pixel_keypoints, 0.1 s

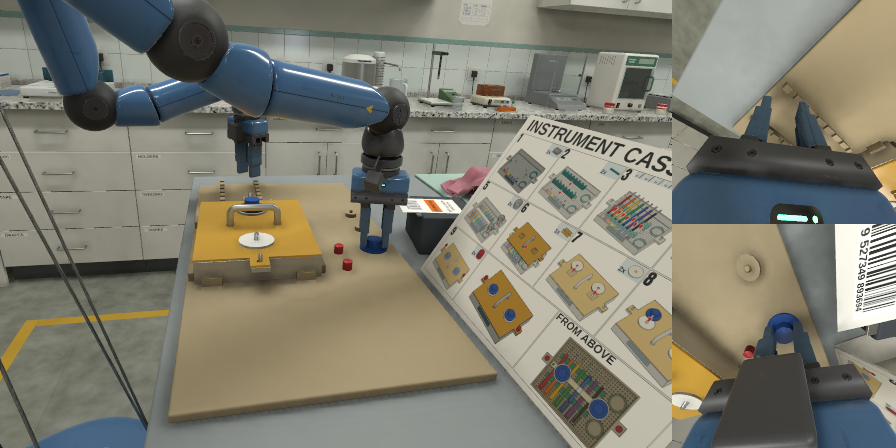R 68 25 805, -5 92 38, 100 6 -1, 27. L -211 -131 1086, -5 92 38, 75 29 -60, 35. Base. Camera 355, 6 -92 -38

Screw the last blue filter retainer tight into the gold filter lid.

R543419498532515498543517498 L411343500 B500500500
